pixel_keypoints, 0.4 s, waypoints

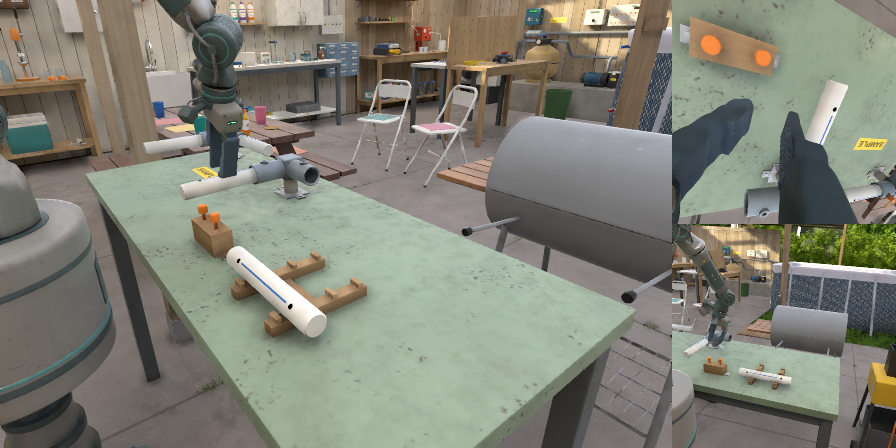R -244 -128 906, -17 75 64, -56 -61 56, 33. Base. Camera 405, -3 -91 -41

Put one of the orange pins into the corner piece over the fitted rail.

R362346453376443420366433433 B500500500
